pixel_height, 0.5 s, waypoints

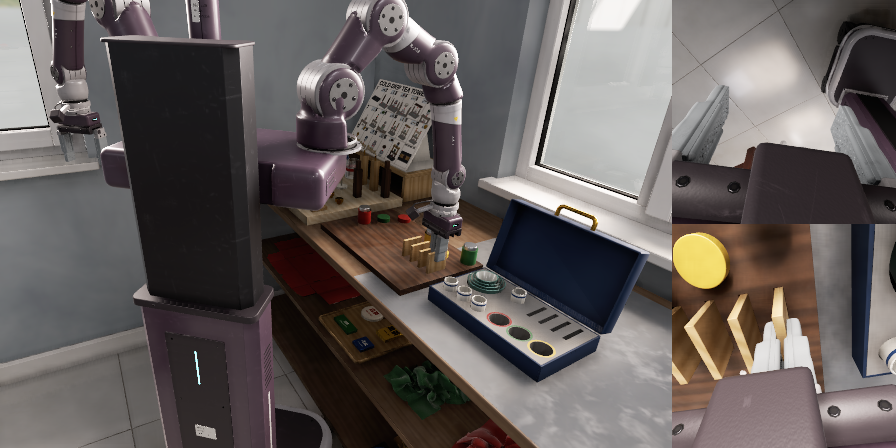R 282 581 1064, 0 100 0, 48 0 -88, 7. L -663 387 1208, 0 100 0, 97 0 -22, 94. Base. Camera 645, 1 42 91, 100 -3 0

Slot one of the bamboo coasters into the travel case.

R459239135500500500493 L085157258500500500500 B500500500
